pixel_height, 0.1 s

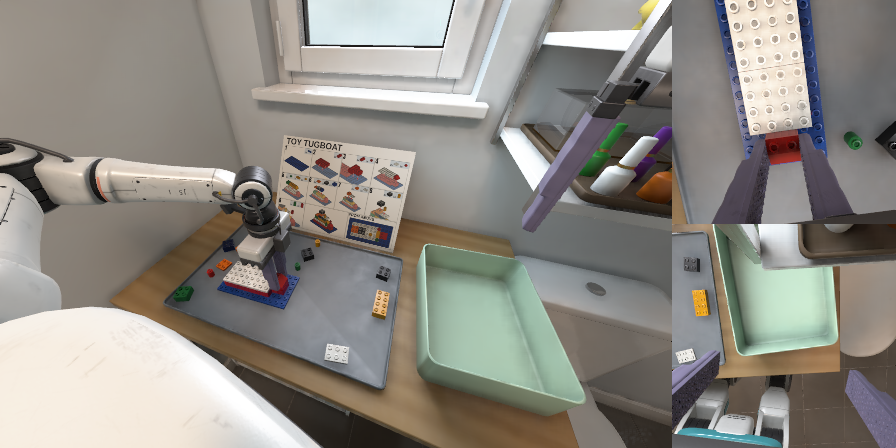R 281 156 161, 0 100 0, 85 0 -52, 128. L -143 462 338, 0 100 0, 29 0 96, 30. Base. Head 31 40. Camera 515, 0 64 77, 100 0 0

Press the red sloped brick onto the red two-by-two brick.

R617240359 L277278051500500500488
